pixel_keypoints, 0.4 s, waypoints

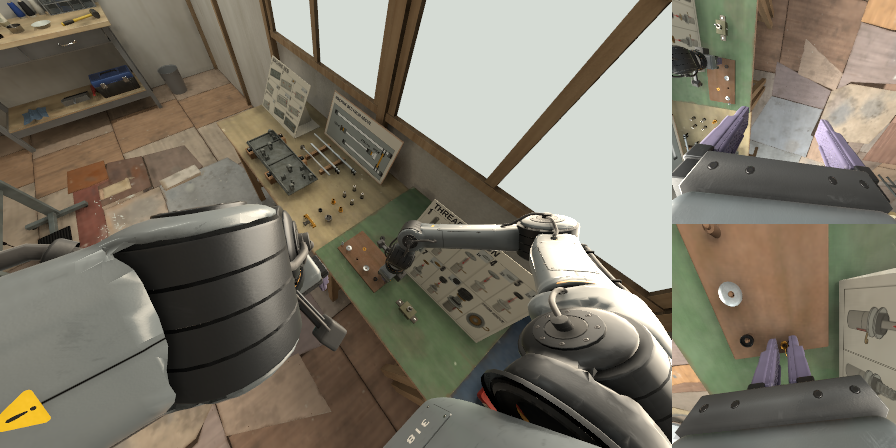R 199 204 868, 0 51 86, 79 -52 31, 16. L -70 128 375, 0 51 86, -80 52 -30, 94. Base. Camera 879, 0 -51 -86

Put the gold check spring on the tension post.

R557561500548580502552574498 L442581500 B500500500
